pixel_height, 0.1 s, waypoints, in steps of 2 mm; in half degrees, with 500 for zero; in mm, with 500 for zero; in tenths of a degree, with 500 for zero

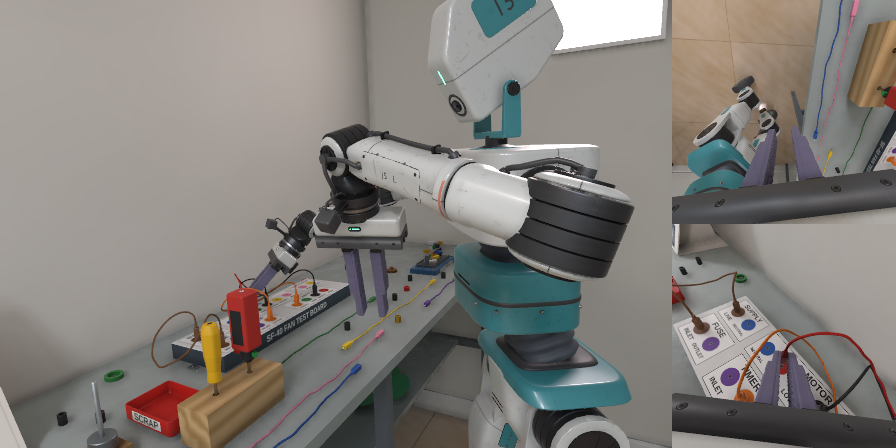R -260 386 1172, -69 70 -17, -24 0 97, 11. L 43 255 698, 10 96 27, -94 0 35, 24. Base. Camera 1324, -1 17 99, 100 6 0

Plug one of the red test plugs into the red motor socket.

R247300464500500500489 L371306534 B500500500
